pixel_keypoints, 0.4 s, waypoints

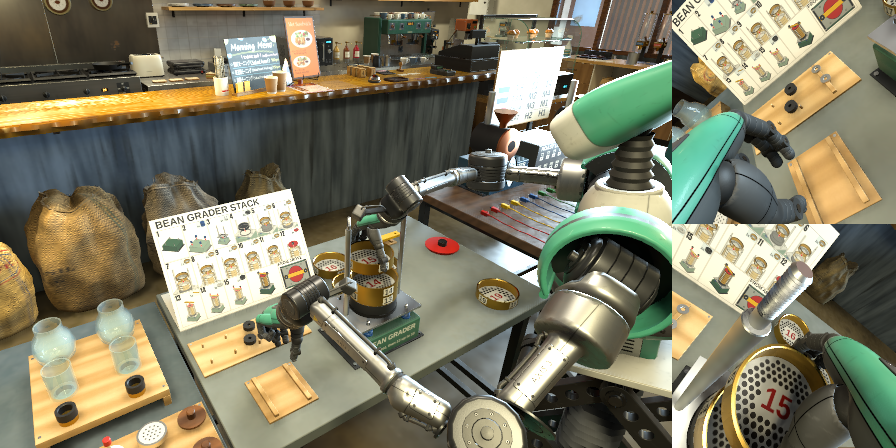R 79 79 1082, 1 90 43, -51 -36 78, 96, tips 16 -17 120, 21 113 119, 4 113 120, -13 112 119, -28 109 99. L -99 251 903, -2 89 45, 55 38 -74, 37, tips 15 -21 125, 24 -73 126, 6 -73 125, -10 -40 66, -21 -39 59. Base. Camera 790, 1 -89 -45

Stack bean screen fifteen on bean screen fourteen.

R537488489550571489522540490t499515503i499484505m500495500r500501499l500501500 L448610499457692503445671498t500500500i500500500m500500501r500500500l500500499 B500500500
